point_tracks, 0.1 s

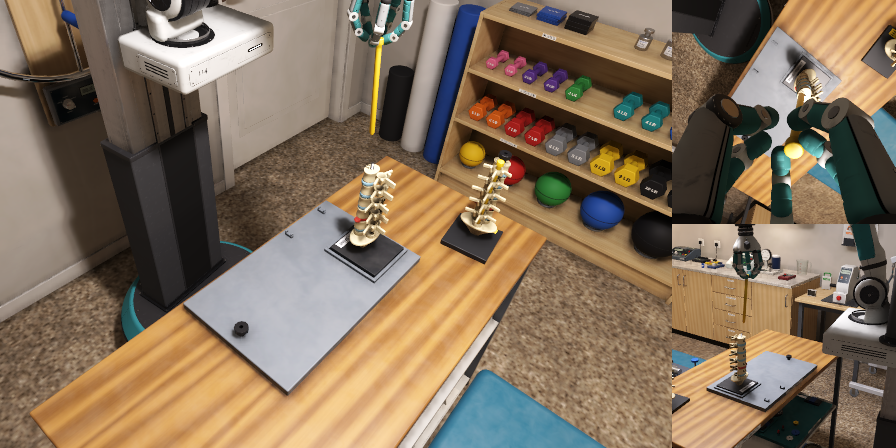R 75 -365 946, -15 65 75, 54 69 -48, 26, tips 0 -21 145, 18 -6 144, 14 15 145, -15 16 145, -18 -6 144. Base. Camera 921, 8 -73 -68
0: (388.6, -30.4, 0.857)
1: (367.0, 28.0, 0.957)
2: (381.0, 40.0, 0.935)
3: (0.000, -0.021, 0.145)
4: (0.018, -0.006, 0.144)
5: (0.014, 0.015, 0.145)
6: (-0.015, 0.016, 0.145)
7: (-0.018, -0.006, 0.144)
base: (0.000, 0.000, 0.000)

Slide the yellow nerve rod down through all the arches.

0: (404.2, -23.3, 0.836)
1: (381.7, 39.0, 0.929)
2: (393.8, 46.5, 0.917)
5: (0.010, 0.014, 0.144)
6: (-0.011, 0.015, 0.144)
7: (-0.019, -0.006, 0.144)
